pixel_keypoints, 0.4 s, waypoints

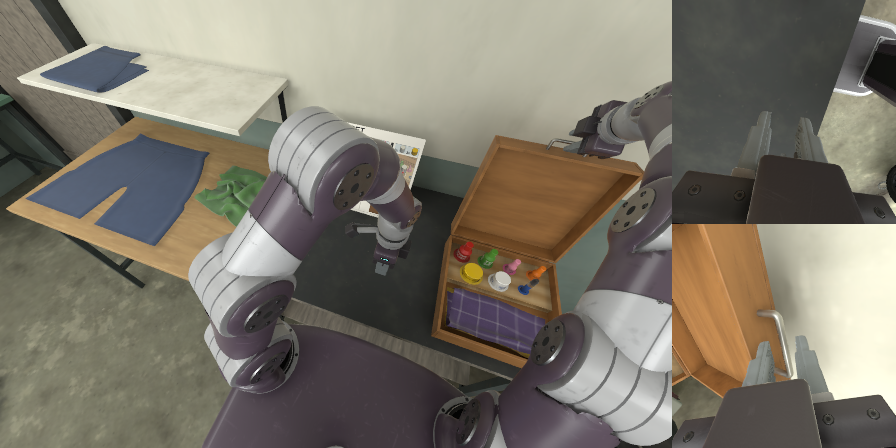R 551 -190 620, 23 -8 97, 25 -96 -14, 25. L 121 102 691, 0 59 81, -34 76 -55, 28. Base. Head 21 54. Camera 799, 0 -59 -81

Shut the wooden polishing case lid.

R768360540728393532735365532 L553520499 B500500500
